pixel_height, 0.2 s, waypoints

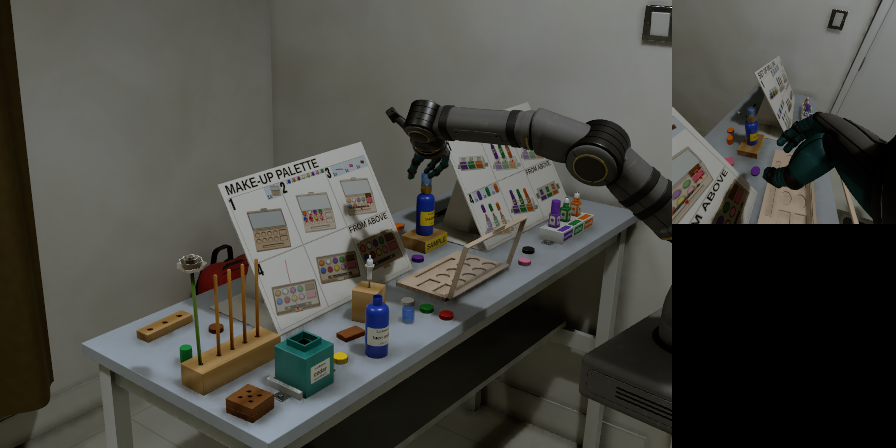R 174 499 1675, -34 81 47, 80 0 60, 33, tips 13 17 104, 18 62 106, 3 62 105. Base. Camera 739, 0 34 94, 100 0 0

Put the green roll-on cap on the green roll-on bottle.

R420172239500500500500t500500500i500500500m500500500 B497516492
